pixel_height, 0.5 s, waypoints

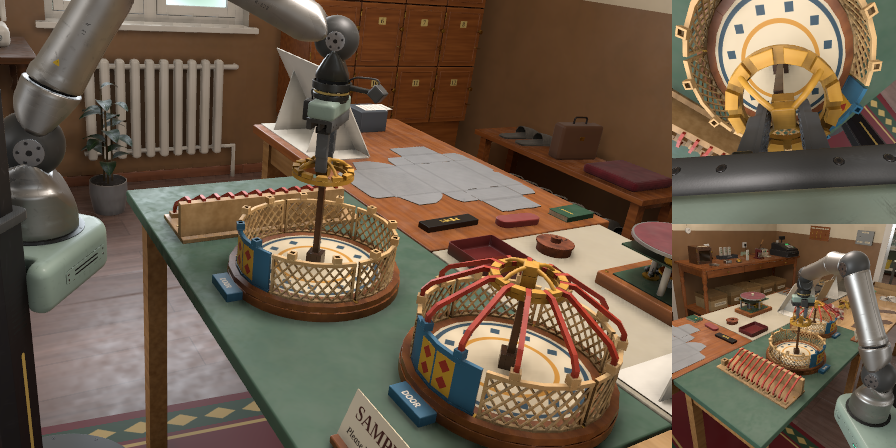R 15 375 1155, 0 100 0, -29 0 -96, 26. Base. Camera 596, 4 39 92, 100 -10 0

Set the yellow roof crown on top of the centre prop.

R323169205500499500474 B500500500
